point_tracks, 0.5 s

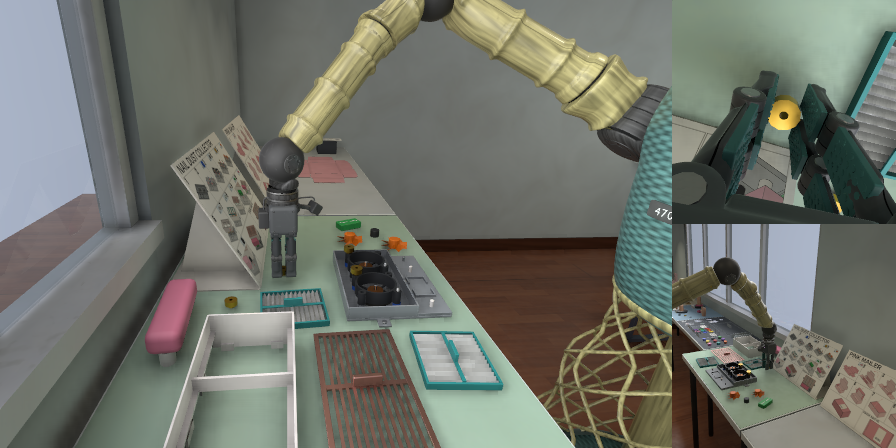R -113 90 819, -4 93 37, 17 37 -91, 21. Base. Camera 426, 4 -93 -36
0: (281.9, 212.7, 0.774)
1: (282.4, 260.3, 0.838)
2: (283.2, 269.3, 0.800)
base: (0.000, 0.000, 0.000)

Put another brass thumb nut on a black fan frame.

0: (305.9, 200.9, 0.768)
1: (299.9, 251.1, 0.825)
2: (311.5, 256.9, 0.800)
